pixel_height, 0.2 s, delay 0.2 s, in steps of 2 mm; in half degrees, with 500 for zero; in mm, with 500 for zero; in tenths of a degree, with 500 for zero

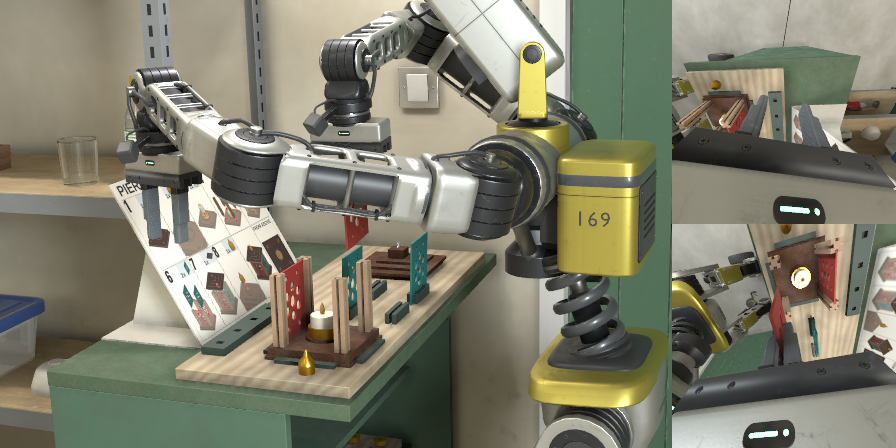R 14 339 1613, 3 100 7, -93 1 37, 3. L -261 365 1561, 0 100 0, -80 0 60, 45. Base. Camera 1440, -1 23 97, 100 4 0

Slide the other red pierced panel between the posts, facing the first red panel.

R348219537500500500497 L167231537 B500500500
